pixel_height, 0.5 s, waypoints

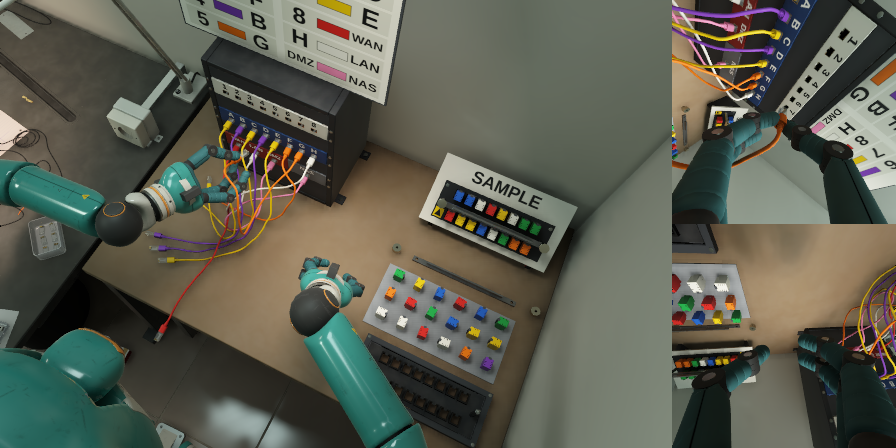R 30 973 363, 15 82 56, -94 -7 35, 31, tips 0 -25 146, 12 23 146, -12 23 146. L -158 869 543, 69 24 68, -25 -81 54, 11, tips 0 5 145, 12 -12 143, -12 -33 146. Base. Camera 1171, 3 90 43, 100 -3 0

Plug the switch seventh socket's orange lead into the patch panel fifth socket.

R343271195506487490499t500500500i500500500m500500500 L259126300499497500489t500481490i500525487m500500500 B500500500
